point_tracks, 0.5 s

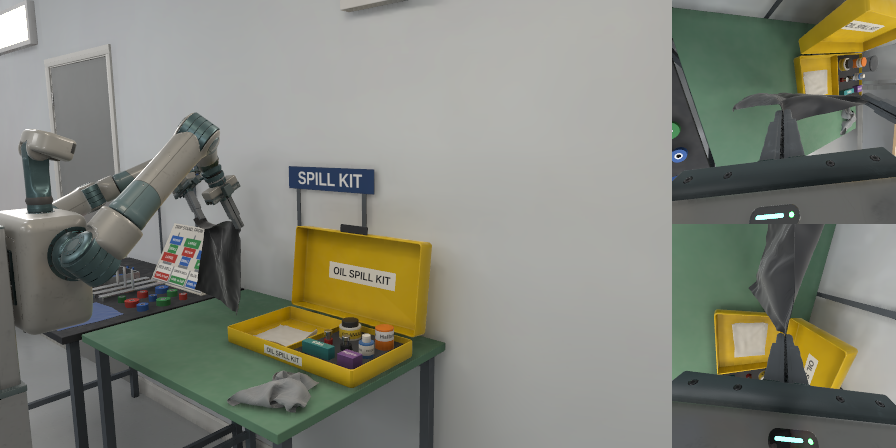R -343 2 1965, 36 84 40, 57 -53 62, 2. L -524 -26 2152, 47 87 -15, 62 -44 -65, 2. Base. Camera 697, -1 -99 -16
0: (222.8, 194.3, 1.917)
1: (235.6, 225.4, 1.958)
2: (239.8, 222.0, 1.972)
10: (186.3, 189.5, 2.170)
11: (200.8, 215.0, 2.145)
12: (198.2, 217.5, 2.159)
base: (0.000, 0.000, 0.000)

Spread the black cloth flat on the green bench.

0: (222.8, 194.3, 1.917)
1: (235.7, 225.2, 1.959)
2: (239.7, 222.1, 1.971)
10: (186.3, 189.5, 2.170)
11: (200.7, 215.0, 2.146)
12: (198.3, 217.4, 2.159)
